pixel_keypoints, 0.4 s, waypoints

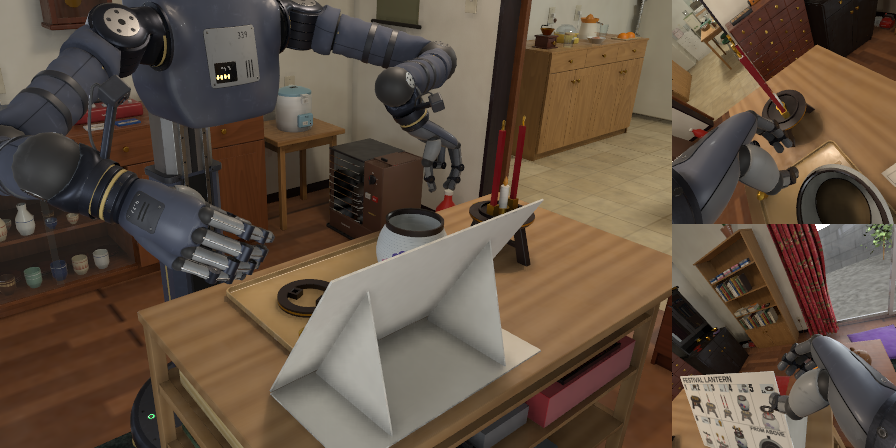R -96 10 685, 73 25 64, 56 34 -76, 34, tips 15 23 125, 21 71 125, 4 71 125, -12 72 122, -28 74 109. L 212 -80 1217, 3 97 25, -86 15 -48, 28, tips 15 -25 124, 23 -68 125, 6 -68 125, -10 -40 66, -21 -39 59. Base. Camera 618, 1 -91 -41

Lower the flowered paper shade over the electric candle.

R318468501403497503426524498t500500500i500500500m500499500r500500500l500500500 L601361472589454484602445491t500500500i500499500r500500500l500500499 B500500500
